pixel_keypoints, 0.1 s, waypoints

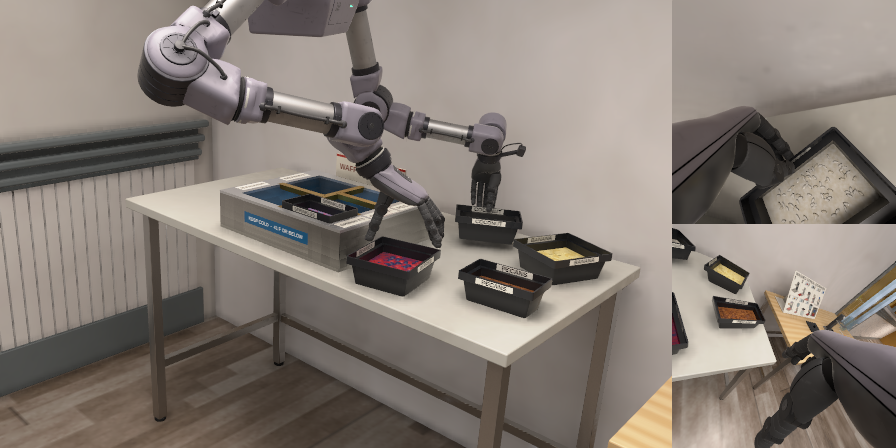R 121 22 1261, -4 95 31, 100 3 3, 96, tips 15 -12 123, 26 105 124, 5 106 125, -16 106 122, -40 102 103. L 418 -45 1898, -12 99 -3, -21 -5 -98, 0, tips 15 -40 124, 21 -54 125, 5 -54 125, -11 -51 121, -29 -50 109. Base. Camera 1427, 4 -95 -31

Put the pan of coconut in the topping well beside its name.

R570421500t500500500i500500500r500500500 L649374489644440489644440489t505469484i499518492m500507496r500503499l500500500 B500500500
